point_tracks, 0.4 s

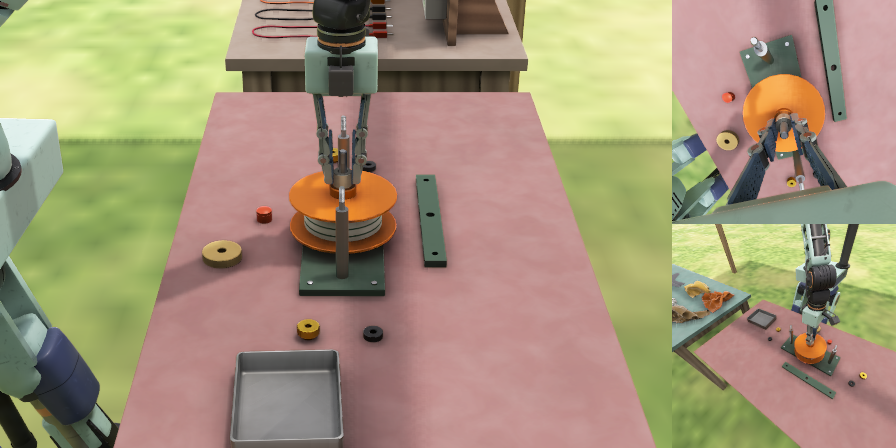R 9 -80 1494, 1 87 50, 100 0 -3, 24. Base. Camera 805, -1 -86 -50
0: (340.9, 86.4, 1.434)
1: (325.6, 166.1, 1.495)
2: (357.4, 166.2, 1.493)
base: (0.000, 0.000, 0.000)

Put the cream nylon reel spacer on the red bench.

0: (340.9, 63.5, 1.418)
1: (334.2, 145.1, 1.478)
2: (348.7, 145.1, 1.477)
